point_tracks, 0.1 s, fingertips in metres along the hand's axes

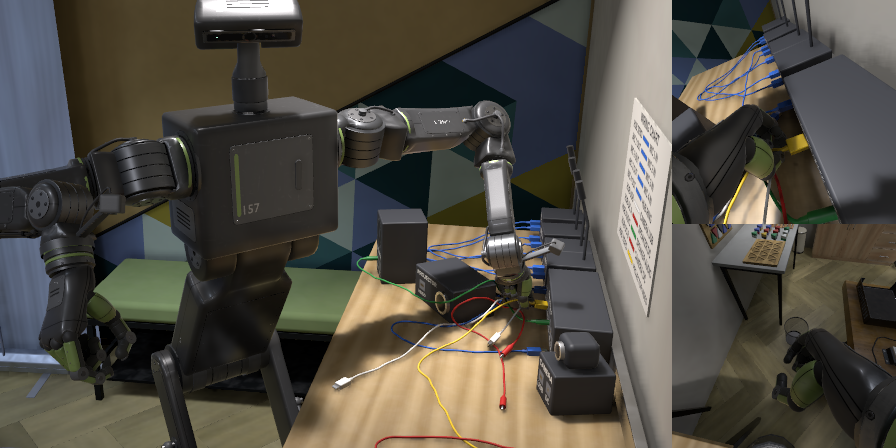R -270 181 965, 55 78 29, -33 53 -78, 8, tips 18 31 106, 18 64 108, 6 44 74, -10 40 66, -21 39 60. L 427 187 1706, 32 90 31, -14 37 -92, 0, tips 11 -51 102, 21 -41 103, 6 -45 63, -10 -43 56, -22 -42 51. Base. Camera 794, 0 -94 -35
0: (54.6, 295.9, 0.930)
1: (124.2, 361.1, 0.976)
2: (111.8, 376.3, 0.954)
3 thumb: (0.018, 0.031, 0.106)
4 index: (0.018, 0.064, 0.108)
5 middle: (0.006, 0.044, 0.074)
6 ring: (-0.010, 0.040, 0.066)
7 little: (-0.021, 0.039, 0.060)
10: (515.9, 260.1, 1.669)
11: (529.9, 310.4, 1.696)
12: (529.0, 306.2, 1.715)
13 thumb: (0.011, -0.051, 0.102)
14 index: (0.021, -0.041, 0.103)
15 middle: (0.006, -0.045, 0.063)
16 ring: (-0.010, -0.043, 0.056)
17 little: (-0.022, -0.042, 0.051)
base: (0.000, 0.000, 0.000)

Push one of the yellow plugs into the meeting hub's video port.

0: (55.3, 296.7, 0.929)
1: (124.8, 362.0, 0.976)
2: (112.5, 377.1, 0.954)
4 index: (0.018, 0.063, 0.108)
7 little: (-0.021, 0.039, 0.059)
10: (523.3, 259.8, 1.658)
11: (538.5, 310.0, 1.686)
12: (537.3, 305.8, 1.704)
13 thumb: (0.023, -0.071, 0.082)
14 index: (0.026, -0.023, 0.082)
15 middle: (0.006, -0.044, 0.063)
16 ring: (-0.011, -0.042, 0.056)
17 little: (-0.021, -0.042, 0.051)
